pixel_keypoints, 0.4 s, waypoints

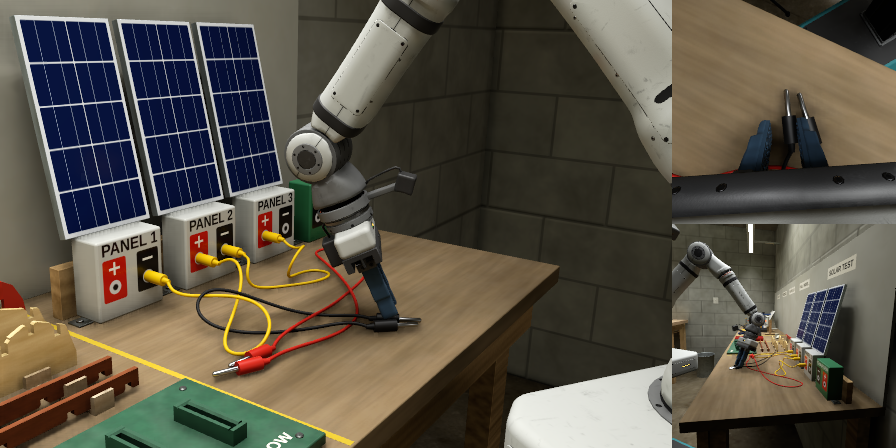R 68 105 936, 40 89 23, -4 26 -96, 26. Camera 375, 3 -96 -26

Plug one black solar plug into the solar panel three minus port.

R506505503542615502542634502
